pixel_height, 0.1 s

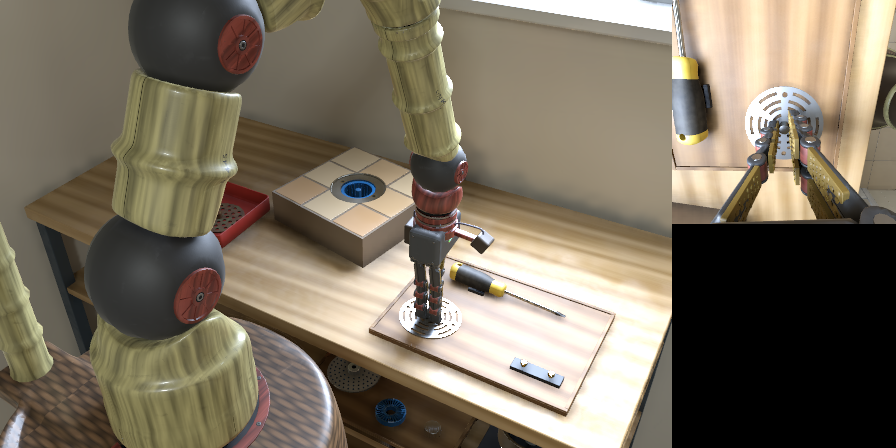R 134 814 909, 1 100 0, -50 0 -86, 12. Base. Camera 849, -2 57 82, 100 3 0

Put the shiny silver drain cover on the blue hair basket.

R431304038500500500495 B500500500
